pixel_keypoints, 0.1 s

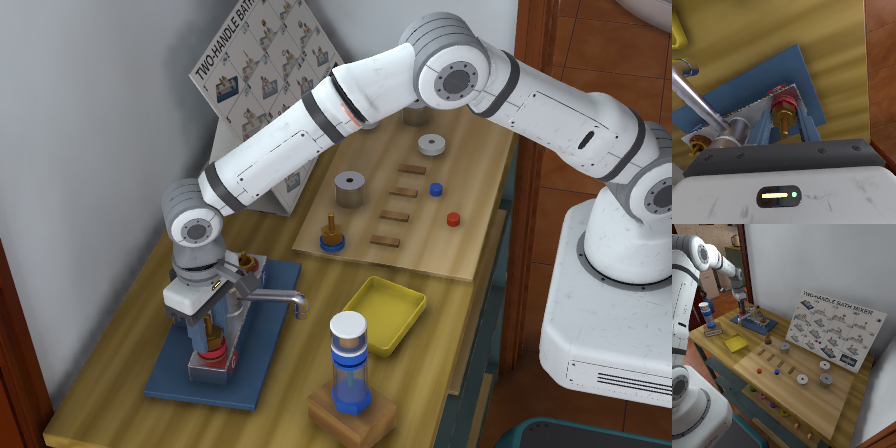R -178 155 1580, 3 76 65, -53 57 -63, 36. Camera 1230, -3 -76 -65

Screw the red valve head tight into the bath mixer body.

R366570500383648497366675504
